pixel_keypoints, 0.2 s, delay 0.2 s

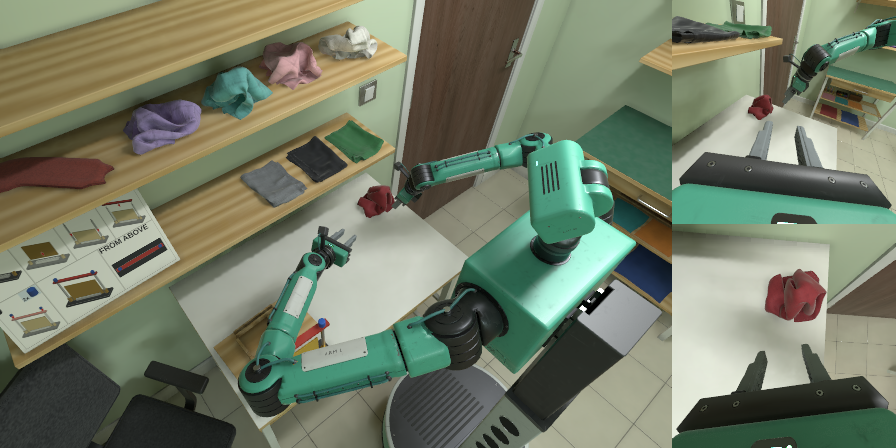R 245 -90 1673, -24 34 91, 61 -67 42, 51. L 35 38 1364, 51 -42 75, 84 43 -34, 33. Base. Camera 1405, -1 -63 -77

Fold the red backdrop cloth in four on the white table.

R571441548553468544565453544 L490544501517522500503512501 B500500500
